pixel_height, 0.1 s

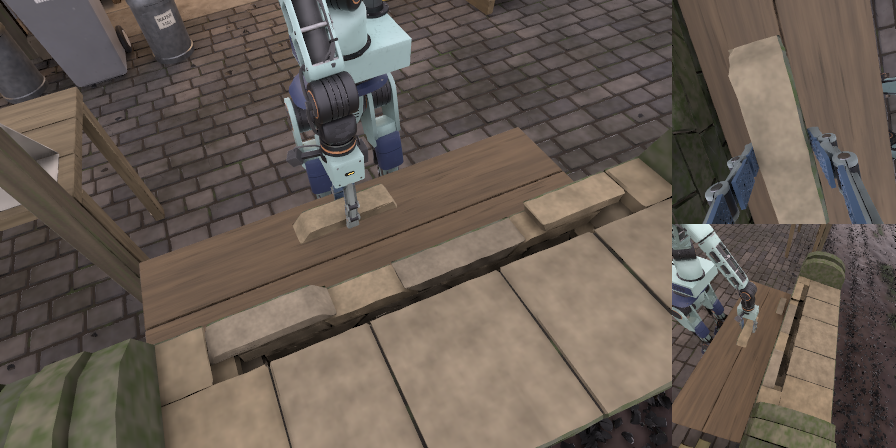R -44 670 516, 0 100 -1, -37 1 93, 59. Base. Camera 919, -8 81 58, 100 10 0

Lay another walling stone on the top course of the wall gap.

R362206282499500500485 B500500500
